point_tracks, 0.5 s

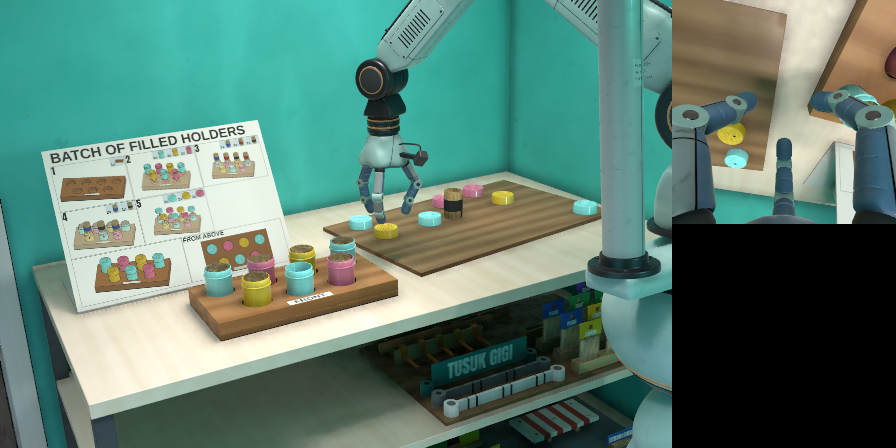R 95 -27 1561, 5 94 33, -97 12 -20, 59, tips 0 -37 146, 32 19 146, -33 19 147. Base. Camera 602, -5 -94 -33
0: (383.2, 147.1, 1.521)
1: (404.9, 206.3, 1.569)
2: (364.9, 211.3, 1.553)
3: (0.000, -0.037, 0.146)
4: (0.032, 0.019, 0.146)
5: (-0.033, 0.019, 0.147)
base: (0.000, 0.000, 0.000)

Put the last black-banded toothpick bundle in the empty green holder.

0: (416.5, 131.7, 1.624)
1: (436.0, 187.7, 1.672)
2: (398.7, 192.2, 1.656)
